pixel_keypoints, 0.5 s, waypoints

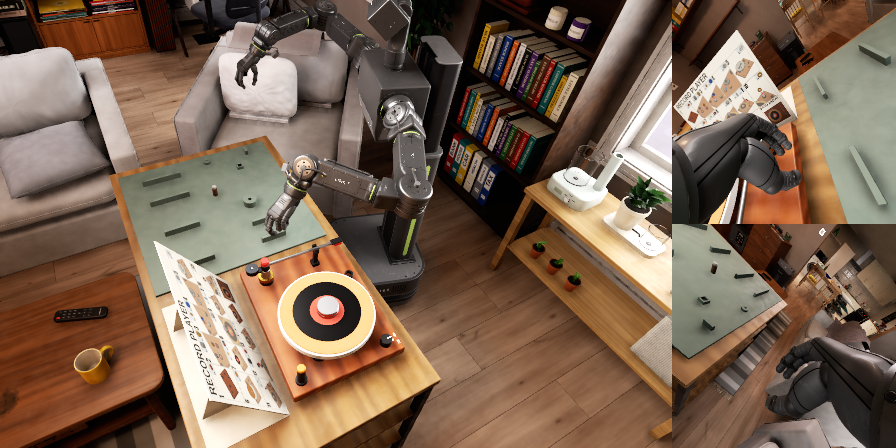R -339 -541 1705, -6 68 73, -85 35 -40, 31, tips 13 18 105, 20 61 105, 6 61 106, -8 34 56, -18 32 50. L -165 9 1267, -6 69 72, 68 -50 53, 28, tips 13 -20 104, 20 -60 105, 5 -60 105, -8 -34 55, -18 -33 50. Base. Camera 1067, 6 -69 -73

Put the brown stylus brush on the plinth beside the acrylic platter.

R409246500417288499407291502t500500500m500500500l500500499 L397411589409453579391457588t500500500i500500500m500500500l501500500 B500500500
